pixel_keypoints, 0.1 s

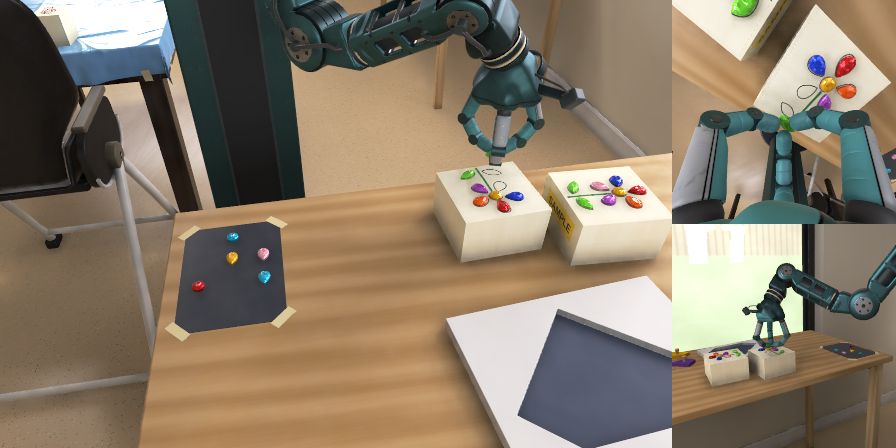R 238 -104 780, 5 76 65, -96 21 -17, 12, tips 0 -14 136, 14 8 137, -11 6 136. Base. Camera 1299, -5 -76 -64

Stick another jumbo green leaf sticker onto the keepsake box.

R668296509661404507649408510t500503498i492496495m504500497 B500500500
